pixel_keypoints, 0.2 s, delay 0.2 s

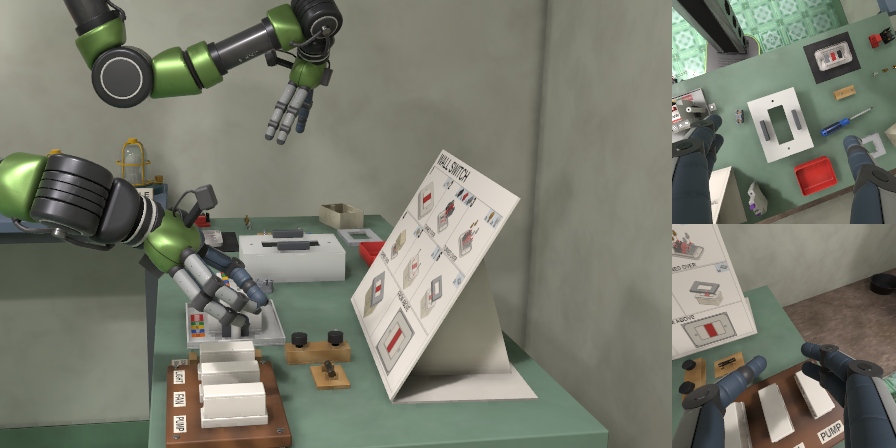R -101 92 1041, 78 62 0, -18 22 -96, 37, tips 0 -28 145, 12 27 146, -12 26 146. L -87 -175 1656, -32 90 29, 26 -21 94, 126, tips 0 75 145, 12 -74 147, -12 -74 146. Base. Camera 468, 2 -98 -22

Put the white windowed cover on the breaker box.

R333530497422611496406635492t500500500i500500500m500500500 L463316513456403509453420506t500499500i500500500m500501501 B500500500
